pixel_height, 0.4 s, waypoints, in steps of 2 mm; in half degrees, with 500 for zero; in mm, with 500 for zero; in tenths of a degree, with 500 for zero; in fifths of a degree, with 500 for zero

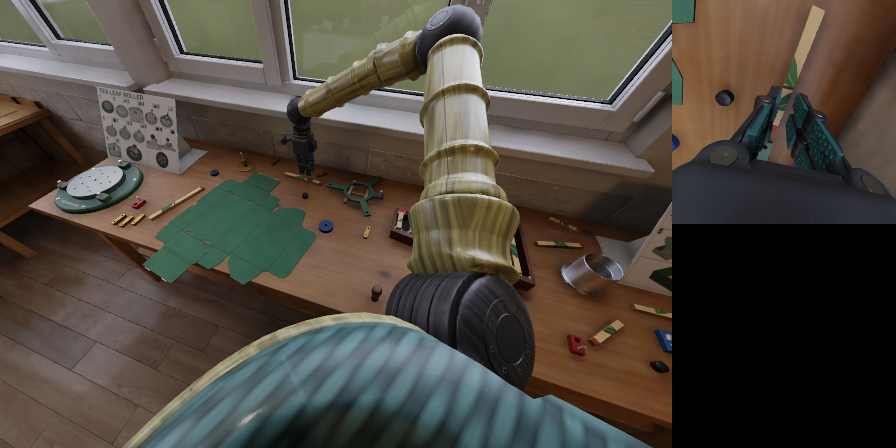R -121 598 812, 1 100 -2, 35 1 94, 18. Base. Head -46 49. Camera 1395, 0 76 65, 100 0 0

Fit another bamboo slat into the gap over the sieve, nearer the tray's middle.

R306175379501506500500 B500500500
